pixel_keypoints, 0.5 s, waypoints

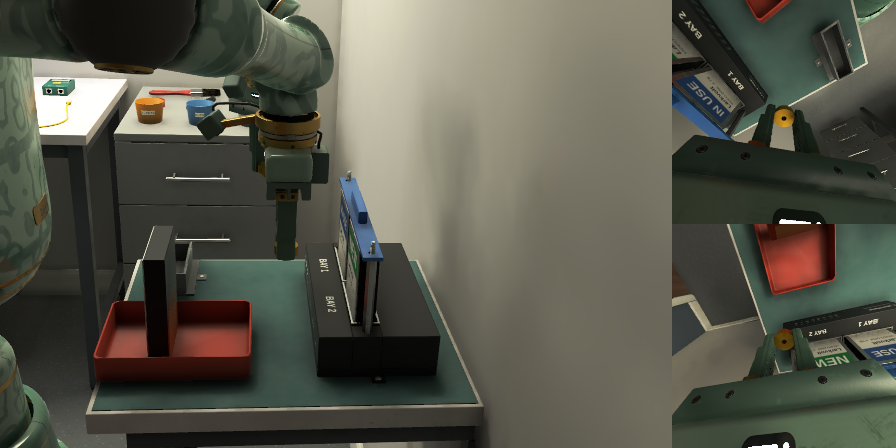R -58 21 859, -5 92 39, -10 -39 91, 25. L -99 -85 1085, -4 92 40, -77 -28 57, 25. Base. Camera 1356, 5 -92 -39

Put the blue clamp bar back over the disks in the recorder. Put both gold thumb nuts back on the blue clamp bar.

R519299481511461495514452468 L497240492486363485498368500
